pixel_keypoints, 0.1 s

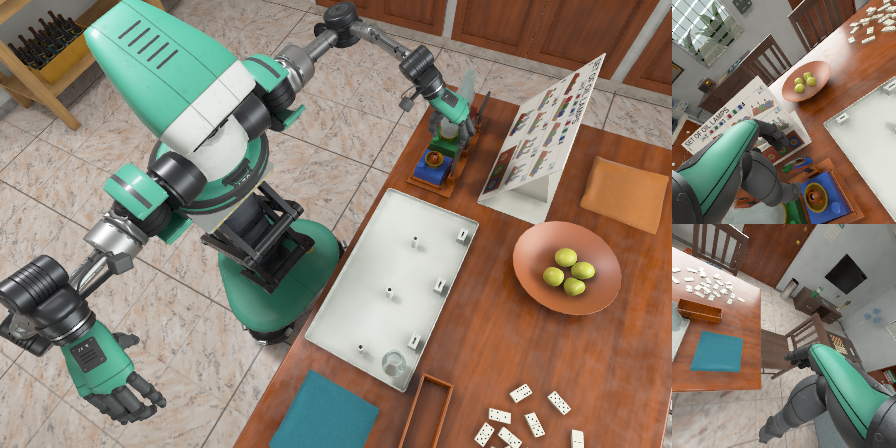R -309 238 657, 9 47 88, 53 73 -44, 96, tips 15 -12 123, 21 106 124, 4 106 125, -13 107 122, -28 104 102. L 293 -228 1065, 12 47 88, -88 -36 31, 56, tips 15 -11 124, 24 -83 126, 6 -83 125, -10 -41 63, -22 -40 58. Base. Camera 1092, -10 -47 -88

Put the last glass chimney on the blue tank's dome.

R265698500t500500500i500500500r500500500 L612349477591388482622404477t500500500i500500500m500500500r500500501l500500501 B500500500
